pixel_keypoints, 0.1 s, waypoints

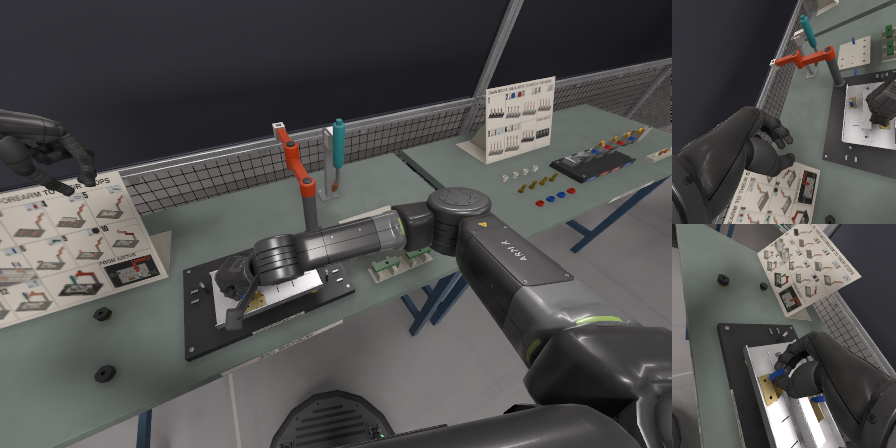R -210 160 548, -9 65 76, -93 -33 17, 3, tips 14 37 124, 23 56 125, 6 55 125, -10 43 56, -22 42 51. L -424 -67 396, 0 68 73, -44 66 -61, 12, tips 15 -33 125, 24 -60 126, 6 -61 125, -10 -40 66, -22 -39 60. Base. Head -9 47. Camera 617, 0 -68 -73

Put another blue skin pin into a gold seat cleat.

R394570498411608504404604502t500508498i499494498m500497498r500500500l500500500 L166323500227446496252428503t501501499r500500500l500500499 B500500500 E500499
